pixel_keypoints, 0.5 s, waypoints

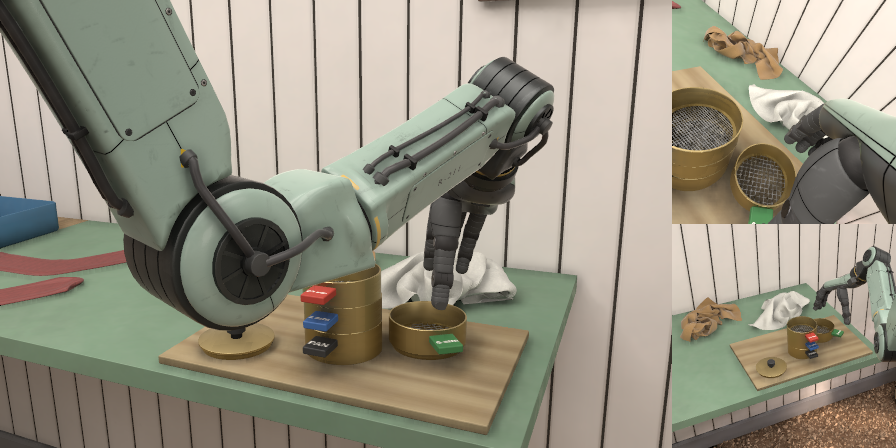R 129 66 825, -15 95 26, 11 -25 96, 115, tips 20 -13 147, 27 125 149, 5 126 150, -16 126 146. Camera 397, -2 -97 -25

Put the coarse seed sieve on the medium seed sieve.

R627465523563600574613558535t500500500i500500501m500500500r500500500
